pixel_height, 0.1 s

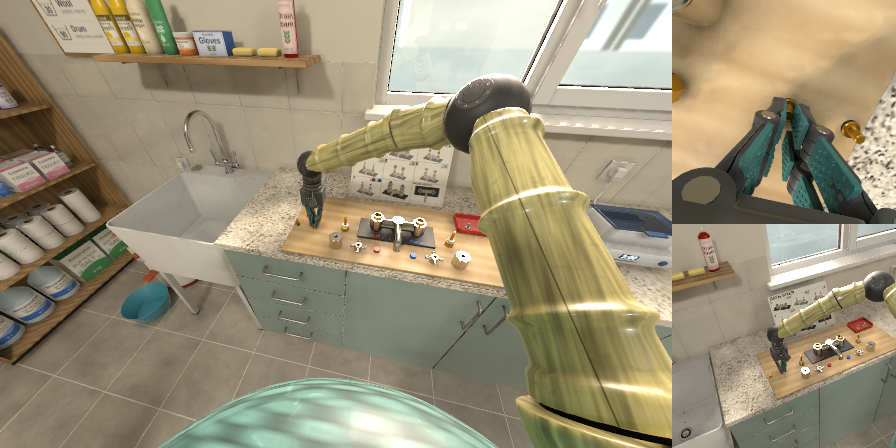R -80 566 664, 0 100 0, -98 1 21, 8. Base. Camera 611, 0 66 75, 100 0 0

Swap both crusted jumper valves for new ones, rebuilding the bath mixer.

R315217054500500500492 B500500500
